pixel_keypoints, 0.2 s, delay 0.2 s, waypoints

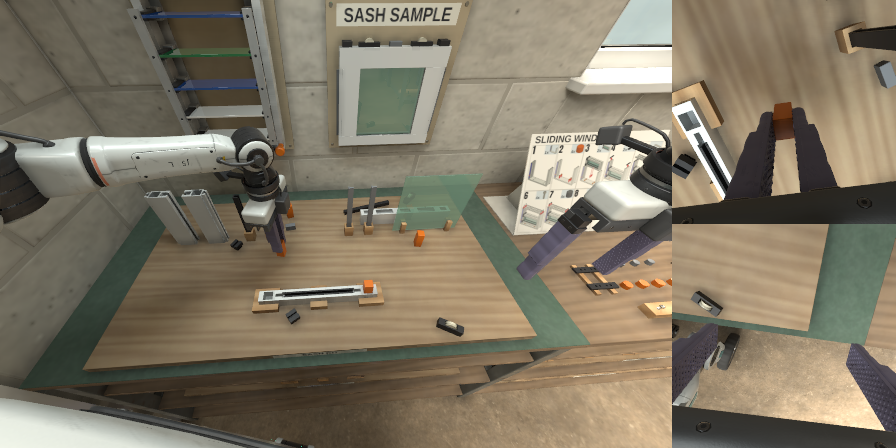R 389 74 401, 0 69 72, 100 -5 5, 128. L -143 49 596, 0 68 73, 14 -72 68, 18. Base. Head 10 46. Camera 570, 0 -70 -72

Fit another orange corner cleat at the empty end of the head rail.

R790487503686567500768560502 L412525345428571358426583374 B500500500 E499500
